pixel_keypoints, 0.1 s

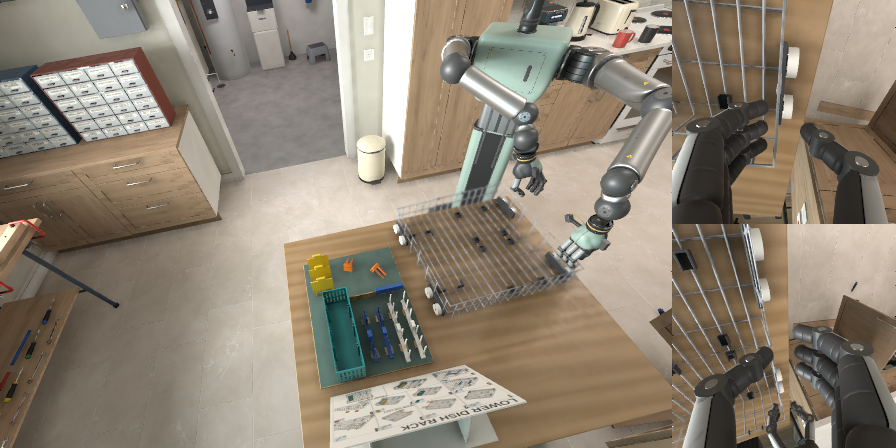R 737 -128 1155, 40 71 59, 90 -41 -12, 21, tips 0 -20 145, 23 18 147, 0 19 147, -23 18 147. L 812 115 1018, 11 70 70, 97 -24 9, 33, tips 0 26 145, 23 -24 147, 0 -24 147, -23 -25 147. Base. Camera 1014, -10 -66 -75

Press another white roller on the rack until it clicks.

R688411499683454499696445498t500499500i500500500m500500500r500501500 L747525530738556527724562527t500499500i500500500m500500500r500500500 B500500500
